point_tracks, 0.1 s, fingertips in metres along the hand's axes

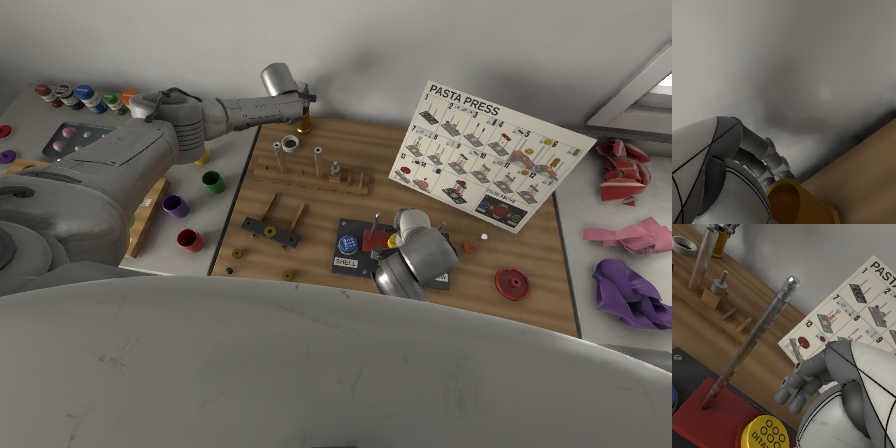R 161 36 704, 1 41 91, 15 -90 40, 58, tips 13 13 134, 26 88 136, 7 88 135, -11 44 71. L -114 -377 946, 0 40 92, -15 90 -40, 42, tips 14 -22 134, 26 -79 135, 6 -80 135, -11 -44 65. Base. Head 9 66. Camera 1583, 0 -41 -91
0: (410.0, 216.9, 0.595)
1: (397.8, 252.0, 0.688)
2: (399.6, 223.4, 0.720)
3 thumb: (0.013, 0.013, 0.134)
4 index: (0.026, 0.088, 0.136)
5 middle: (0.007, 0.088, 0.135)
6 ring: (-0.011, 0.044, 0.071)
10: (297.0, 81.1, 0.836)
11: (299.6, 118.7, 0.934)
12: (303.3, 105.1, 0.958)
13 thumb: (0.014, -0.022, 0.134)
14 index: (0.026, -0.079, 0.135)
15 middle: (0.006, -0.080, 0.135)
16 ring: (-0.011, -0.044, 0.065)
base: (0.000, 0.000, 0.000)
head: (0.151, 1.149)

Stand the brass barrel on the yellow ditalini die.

0: (410.6, 215.6, 0.593)
1: (398.2, 250.9, 0.687)
2: (400.0, 222.3, 0.719)
3 thumb: (0.012, 0.013, 0.134)
10: (296.7, 79.8, 0.832)
11: (299.8, 116.1, 0.933)
12: (302.6, 105.7, 0.951)
13 thumb: (0.016, -0.051, 0.126)
14 index: (0.024, -0.064, 0.132)
15 middle: (0.006, -0.065, 0.131)
16 ring: (-0.011, -0.045, 0.062)
